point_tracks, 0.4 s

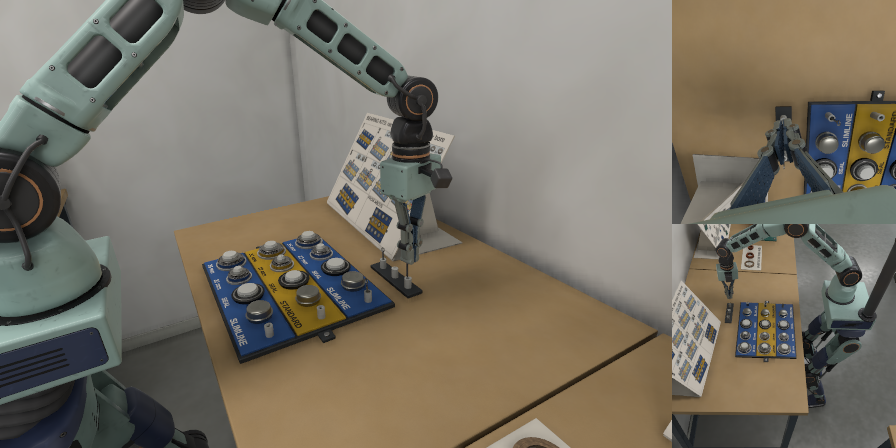R 139 53 750, 6 91 40, -75 31 -58, 2. Base. Camera 435, -6 -91 -40
0: (409.5, 191.2, 0.702)
1: (412.5, 249.3, 0.757)
2: (405.2, 253.3, 0.744)
base: (0.000, 0.000, 0.000)

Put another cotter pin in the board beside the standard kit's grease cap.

0: (378.5, 178.0, 0.660)
1: (383.8, 241.1, 0.712)
2: (375.3, 244.5, 0.702)
